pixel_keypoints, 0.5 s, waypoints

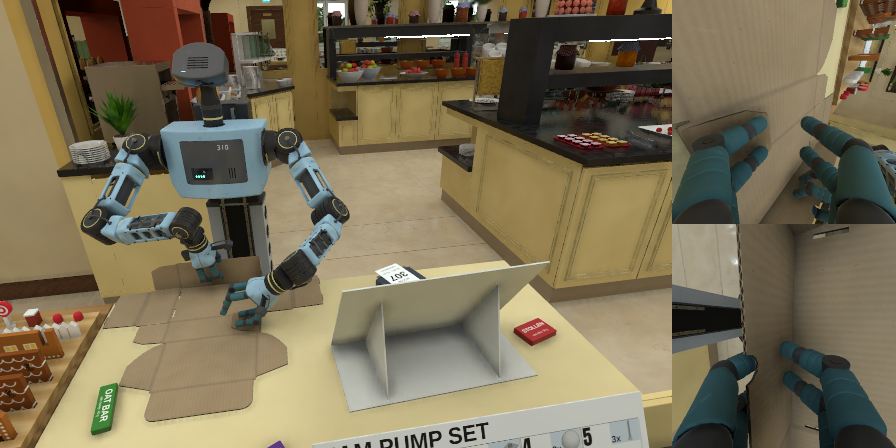R -362 155 1209, 14 70 70, 16 68 -72, 0, tips 19 -11 130, 19 3 129, -19 5 129, -19 -9 129. L -262 226 1035, -78 55 30, -62 -68 -39, 34, tips 19 25 131, 19 -25 131, -19 -26 131, -19 26 131. Base. Camera 1491, -3 -90 -44

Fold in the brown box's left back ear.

R365537501379572501379580501t499518490i499480488m500469477r500531478 L441576510397599501412625499t500500500i500495501m500500500r500501500 B500500500
